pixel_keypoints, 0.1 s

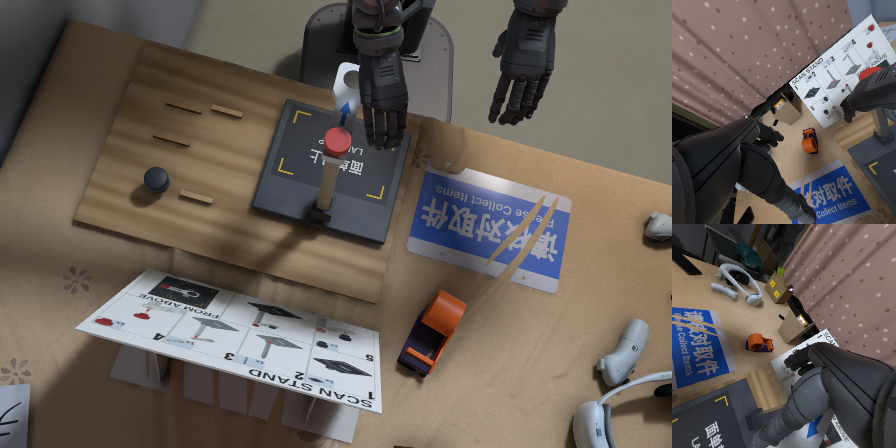R 70 -164 968, -9 30 95, 26 93 -27, 81, tips 13 -10 103, 18 89 104, 3 90 105, -11 90 102, -24 88 85. L 217 -188 887, -9 30 95, 8 -95 31, 81, tips 13 10 103, 18 -89 104, 3 -90 105, -11 -90 102, -24 -88 86. Base. Camera 1164, 9 -30 -95

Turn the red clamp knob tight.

R563267499t500500500i500499500m500500500r500500500l500499500 L692214500 B500500500
